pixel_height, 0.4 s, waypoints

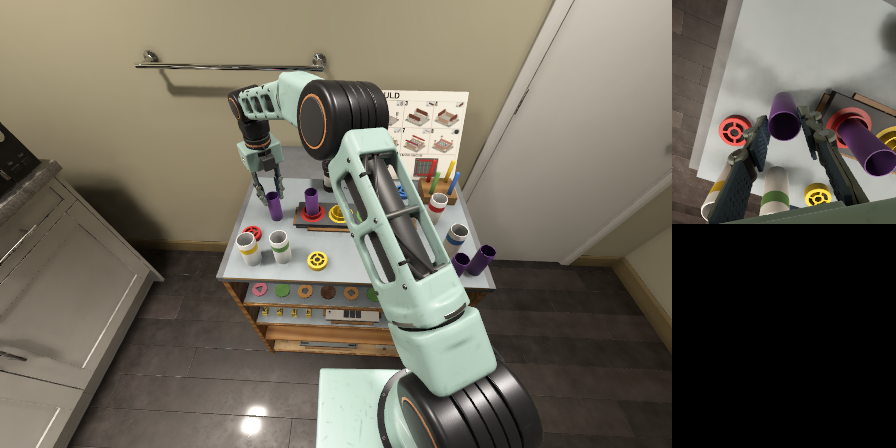R -193 574 587, 0 100 0, 82 0 57, 38. Base. Camera 686, 0 77 64, 100 0 0

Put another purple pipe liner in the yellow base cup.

R269186144500500500499 B500500500
